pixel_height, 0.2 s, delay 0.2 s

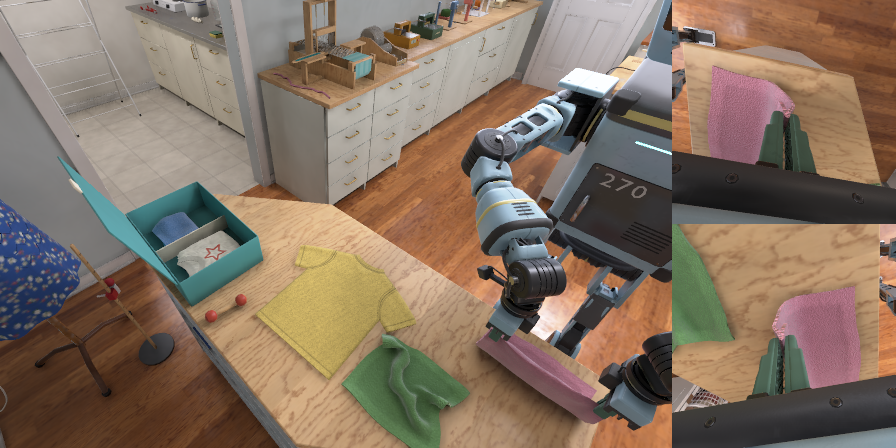R 363 696 360, 1 100 0, 71 -1 70, 4. L 514 694 206, 1 100 0, -72 1 -70, 4. Base. Camera 818, 0 70 71, 100 0 0

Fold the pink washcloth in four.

R490340107500500500501 L596417108500500500501 B500500500
